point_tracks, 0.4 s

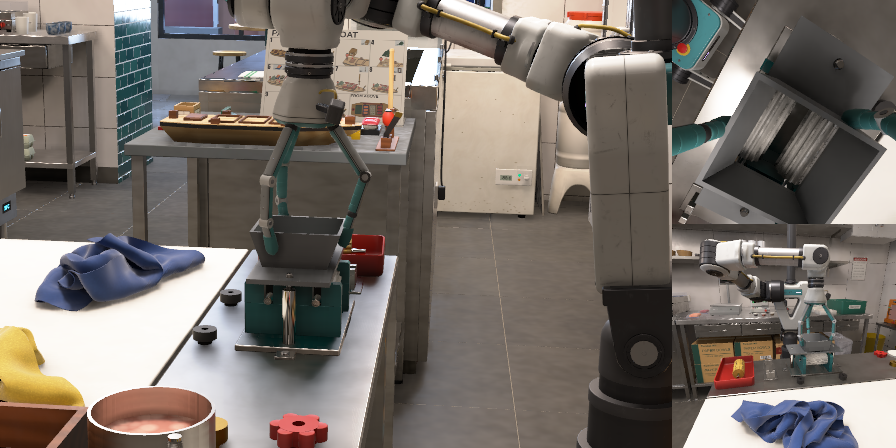R -42 15 1421, -4 97 23, -100 -6 7, 101, tips 0 -50 200, 53 31 200, -52 29 200. Base. Camera 1309, 2 -97 -23
0: (305.4, 141.6, 1.394)
1: (349.8, 238.0, 1.417)
2: (254.8, 232.2, 1.426)
3: (0.000, -0.050, 0.200)
4: (0.053, 0.031, 0.200)
5: (-0.052, 0.029, 0.200)
base: (0.000, 0.000, 0.000)

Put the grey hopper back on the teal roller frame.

0: (305.2, 149.4, 1.396)
1: (350.4, 245.6, 1.419)
2: (253.5, 239.6, 1.429)
3: (0.000, -0.052, 0.200)
4: (0.055, 0.032, 0.199)
5: (-0.053, 0.030, 0.200)
